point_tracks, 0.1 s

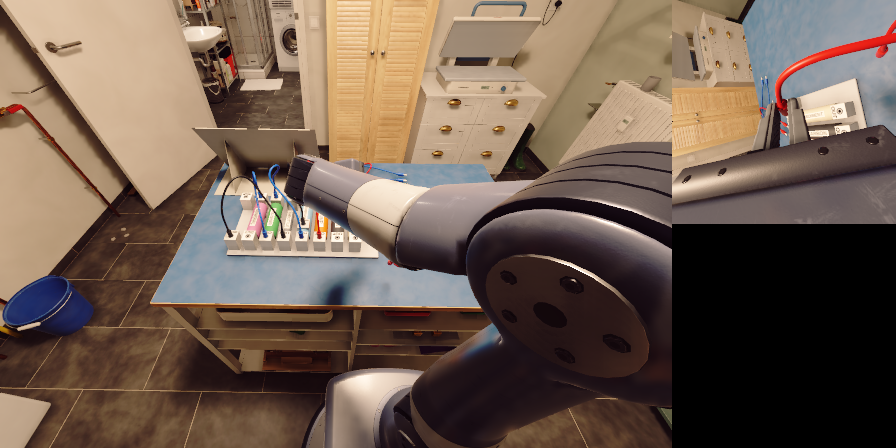R 78 -68 595, 53 0 85, 3 100 -2, 12. Base. Camera 692, 0 -68 -74
0: (342.5, 187.6, 0.493)
1: (368.8, 186.5, 0.595)
2: (369.3, 200.5, 0.594)
base: (0.000, 0.000, 0.000)

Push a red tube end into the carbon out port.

0: (335.2, 185.9, 0.482)
1: (362.1, 187.5, 0.586)
2: (363.7, 196.1, 0.584)
